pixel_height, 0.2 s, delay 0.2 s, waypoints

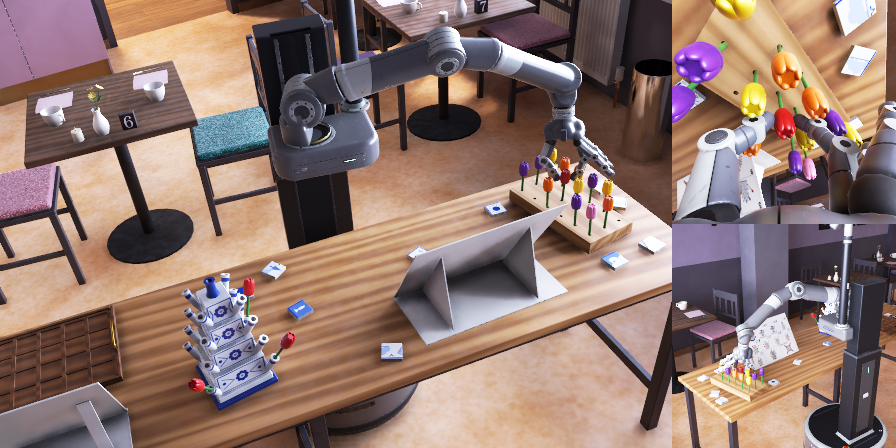R 560 1164 1694, 5 97 -25, 96 -12 -26, 23, tips 0 -25 176, 30 121 160, 0 22 178, -30 121 160. Base. Camera 1296, -6 60 80, 99 10 0

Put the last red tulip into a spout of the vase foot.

R566158186500501500485t500510497i500488509m500485495r500488510 B500500500
